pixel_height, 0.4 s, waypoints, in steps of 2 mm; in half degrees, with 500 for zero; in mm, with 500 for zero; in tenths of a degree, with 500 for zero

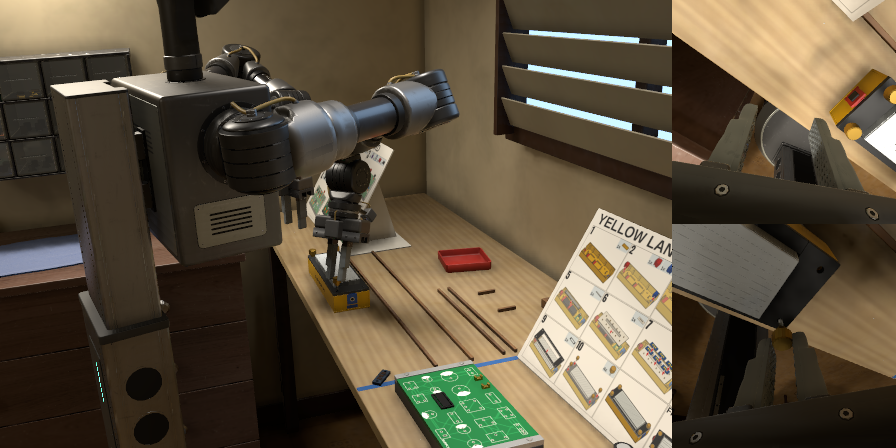R -31 562 1326, -17 94 -31, 87 0 -49, 17. L -132 535 1613, 0 100 0, 65 0 -76, 47. Base. Camera 1415, -2 32 95, 100 6 0

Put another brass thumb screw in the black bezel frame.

R335276424500500500484 L294220440 B500500500
